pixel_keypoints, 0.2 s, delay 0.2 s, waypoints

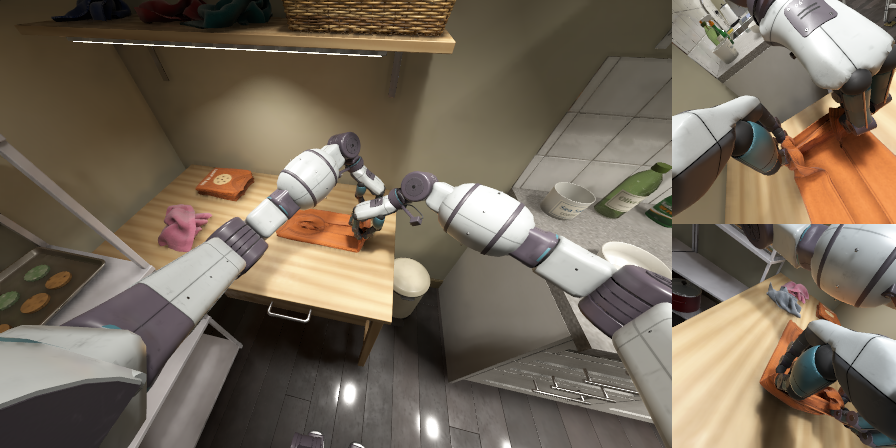R 94 35 773, -8 66 75, -98 -21 7, 0, tips 24 50 152, 31 69 154, 5 68 153. L 115 -65 863, -8 65 75, -98 -21 7, 0, tips 23 -52 151, 31 -72 155, 6 -65 152. Base. Head 12 48. Camera 1507, 0 -67 -74

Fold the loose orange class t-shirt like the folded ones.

R521459466518500470512498470t501523490i498481492m501493497 L525420470516459473521460473t501480491i499520492m501503498 B500500500
